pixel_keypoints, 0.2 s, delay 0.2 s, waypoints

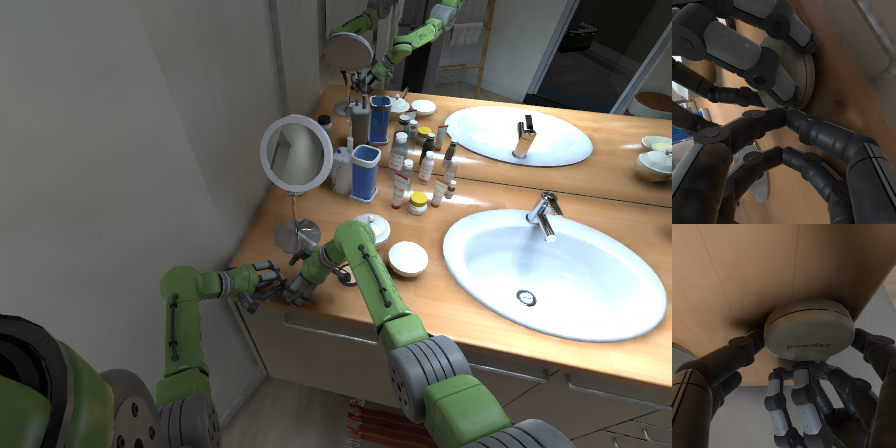R -110 146 863, -60 45 66, -18 73 -66, 64, tips 19 -20 149, 18 59 148, -18 46 147, -18 -46 147. L -151 148 864, 64 7 77, -50 79 35, 0, tips 18 6 145, 18 -4 144, -18 -5 144, -18 4 144. Camera 1641, 0 -67 -74

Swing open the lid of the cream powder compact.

R482557502460566496453599508t500513496i500472501m500500500 L403584492440585493444575493t501506501i500498503m500498502r500502502
